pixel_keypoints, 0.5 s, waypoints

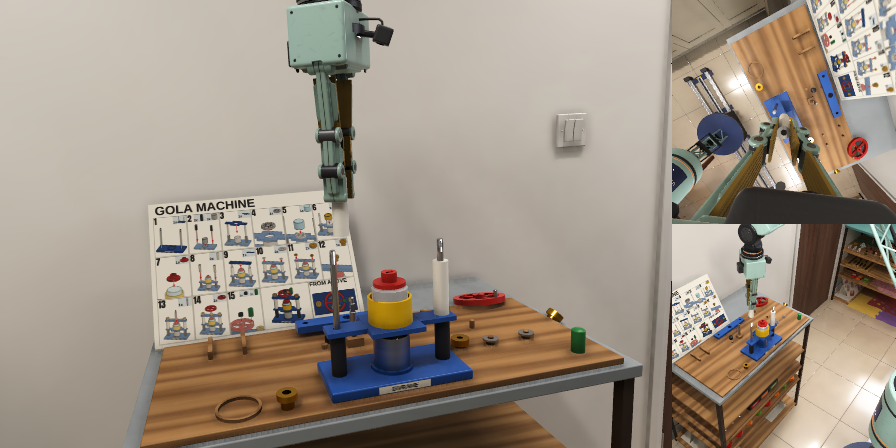R 4 -59 737, 6 98 20, 33 -21 92, 22. Base. Camera 1270, -6 -98 -18

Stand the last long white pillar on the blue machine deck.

R487323475488453477496449467 B500500500
